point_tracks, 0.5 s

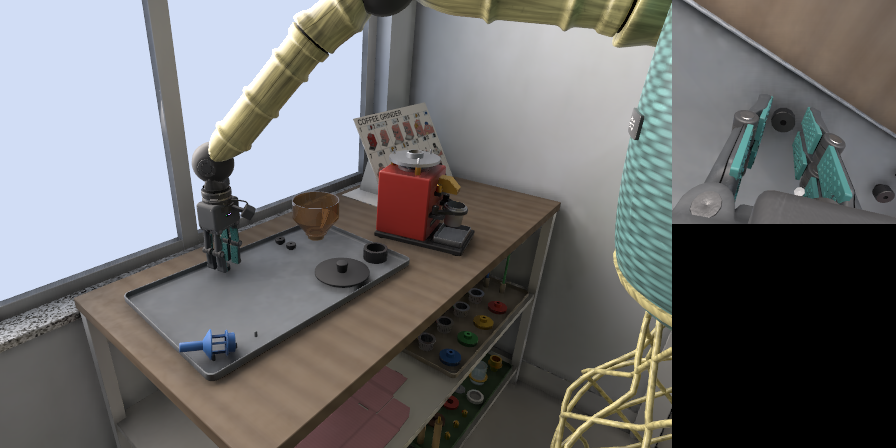R -260 80 1039, -1 91 42, 48 -37 80, 35. Base. Camera 1327, 1 -91 -42
0: (217.7, 209.9, 0.989)
1: (214.8, 262.6, 1.017)
2: (230.9, 252.6, 1.061)
base: (0.000, 0.000, 0.000)

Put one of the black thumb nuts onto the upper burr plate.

0: (217.8, 212.7, 0.991)
1: (215.0, 265.2, 1.020)
2: (231.0, 255.1, 1.064)
